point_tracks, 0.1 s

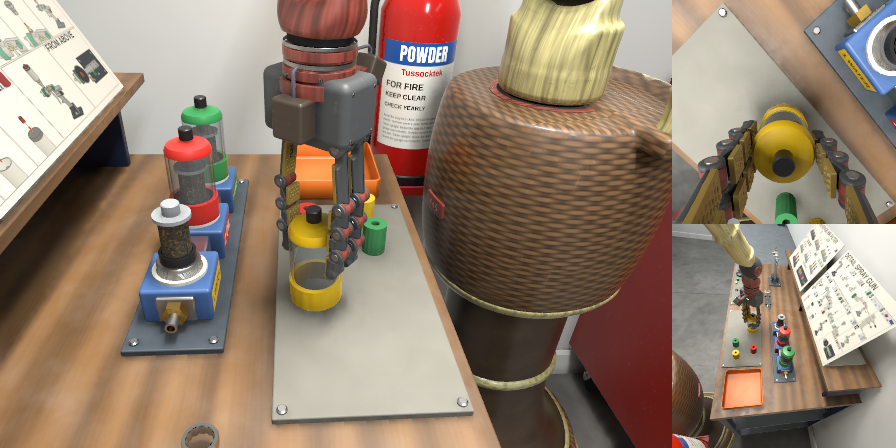R -21 18 528, -4 85 53, -83 -33 46, 52. Camera 1242, 3 -85 -53
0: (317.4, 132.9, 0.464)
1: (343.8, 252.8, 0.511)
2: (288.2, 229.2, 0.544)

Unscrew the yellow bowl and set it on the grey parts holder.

0: (317.0, 140.0, 0.469)
1: (337.5, 257.5, 0.516)
2: (293.9, 235.4, 0.548)
